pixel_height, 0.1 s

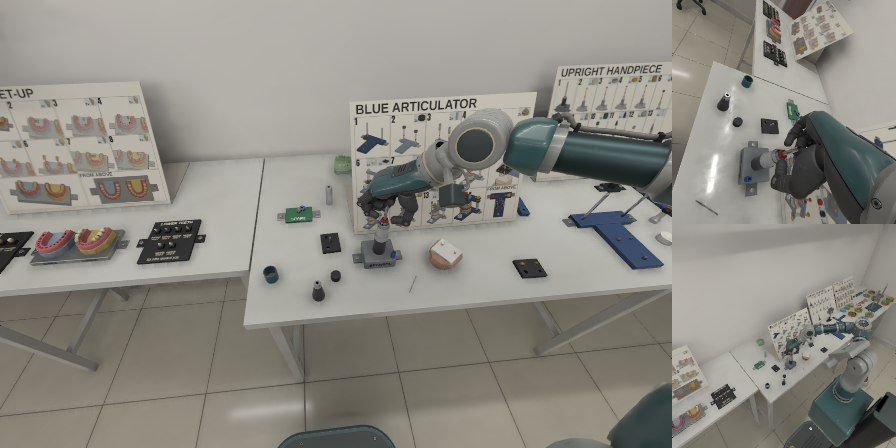R 94 392 351, 0 100 0, -93 0 38, 11, tips 17 28 106, 17 65 107, 6 43 74, -10 40 66, -22 39 60. Base. Head -6 49. Camera 519, 0 75 66, 100 0 0

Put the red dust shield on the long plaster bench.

R383220124500500500501t500498500i500500501m500501500r500500499l501500500 B500500500
